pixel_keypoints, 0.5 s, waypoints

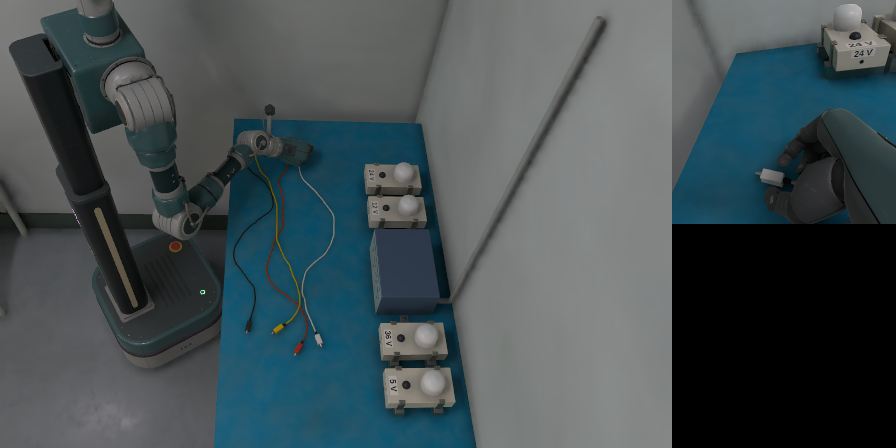R -107 -241 1911, 12 -13 98, 96 26 -8, 13, tips 15 27 124, 15 66 126, 6 44 75, -10 40 67, -22 39 60. Base. Camera 2224, 9 -56 -82

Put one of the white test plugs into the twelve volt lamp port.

R461388508t500500500i500500500m500500500r500500500l500500500
